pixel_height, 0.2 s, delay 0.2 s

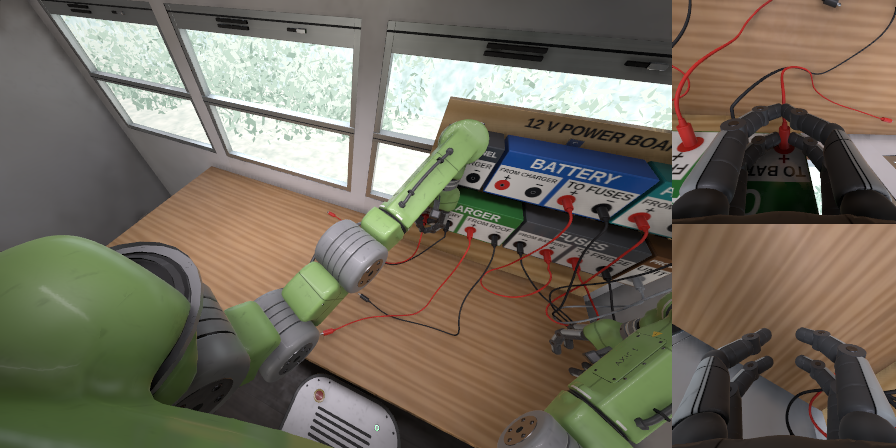R 534 591 106, 0 100 0, -29 0 96, 26, tips 19 -21 147, 18 21 147, -18 21 147, -18 -21 146. L 246 490 417, 2 100 3, -92 0 40, 0, tips 19 1 146, 18 -7 147, -18 -10 145, -18 12 145. Base. Camera 705, 0 76 65, 100 0 0

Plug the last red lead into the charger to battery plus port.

R572357114500500500501i500500500m500500500r500500500 L424220218503500499500t499461467i500553445m500550455r500450456 B500500500
